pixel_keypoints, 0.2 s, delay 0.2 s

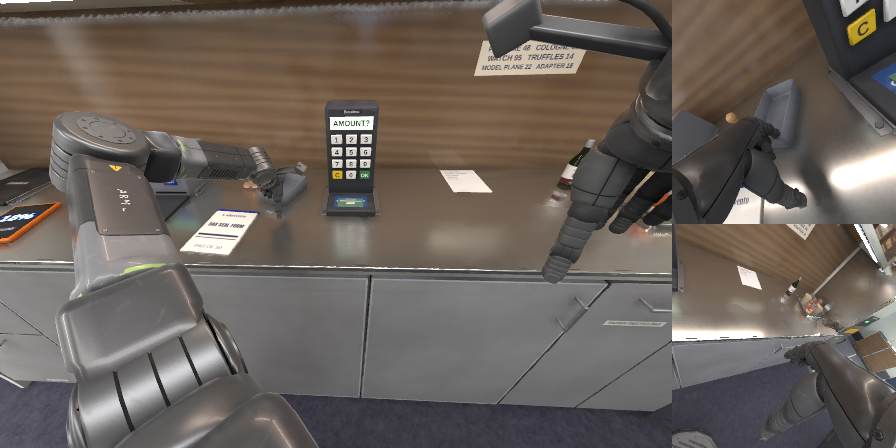R 232 14 246, 3 80 59, 74 -41 53, 96, tips 15 -12 123, 21 106 124, 4 106 125, -13 107 122, -28 104 102. L -183 -64 823, 2 76 65, 11 65 -76, 61, tips 15 5 124, 15 -98 126, 6 -43 74, -10 -40 66, -21 -39 59. Camera 471, -3 -80 -60

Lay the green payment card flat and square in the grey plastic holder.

R823323506 L435400474441461479442443472i500500500m500500499r500500500l500500500
